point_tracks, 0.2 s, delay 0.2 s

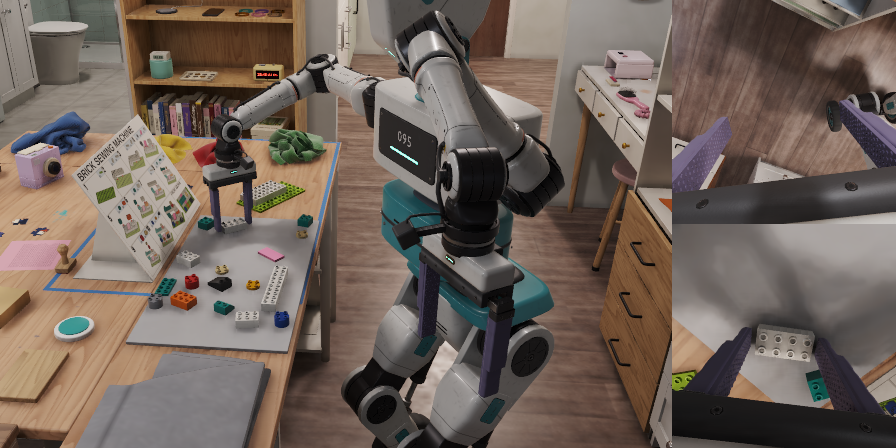R -270 -4 1841, 0 89 45, -84 24 -48, 76. L 159 173 927, -1 89 45, -45 -41 79, 128. Base. Camera 861, 1 -89 -45
0: (229.3, 179.3, 1.787)
1: (248.7, 217.1, 1.864)
2: (215.4, 225.7, 1.819)
10: (463.2, 276.2, 0.873)
11: (424.3, 324.8, 0.986)
12: (490.3, 387.0, 0.868)
base: (0.000, 0.000, 0.000)

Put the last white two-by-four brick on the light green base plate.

0: (229.3, 179.3, 1.787)
1: (244.7, 218.1, 1.859)
2: (219.5, 224.7, 1.824)
